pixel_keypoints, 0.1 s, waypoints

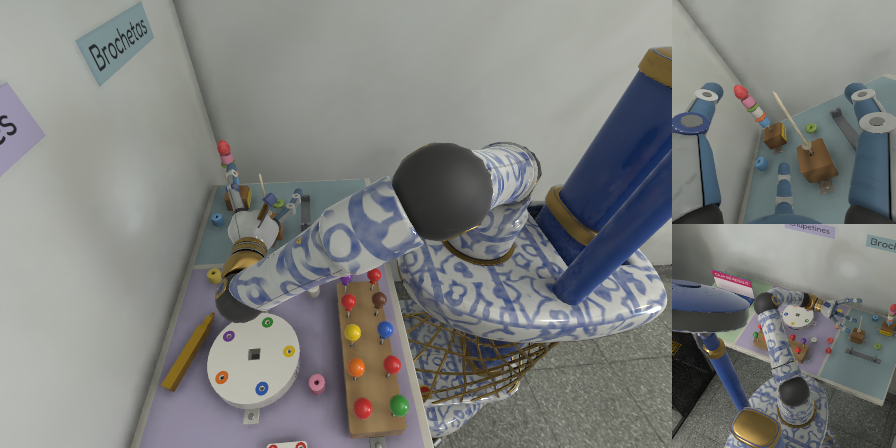R -160 -57 660, -7 -67 74, 53 60 60, 142, tips 0 -81 147, 70 40 147, -70 41 147. Base. Camera 576, 0 -70 -71

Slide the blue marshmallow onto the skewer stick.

R414523480397426491443493476t500513500i490494500m510494500 B500500500
